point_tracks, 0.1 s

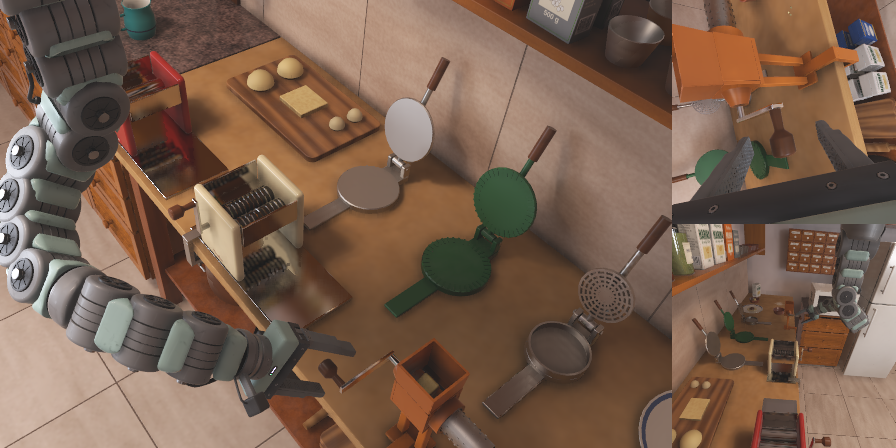R -8 231 1008, 71 27 65, -55 79 28, 78. Base. Camera 1065, 5 -67 -74
0: (271.0, 358.6, 0.930)
1: (347.0, 345.7, 0.994)
2: (313.1, 390.5, 1.022)
base: (0.000, 0.000, 0.000)

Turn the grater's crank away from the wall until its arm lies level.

0: (256.8, 358.0, 0.911)
1: (338.1, 346.6, 0.970)
2: (300.0, 394.0, 1.001)
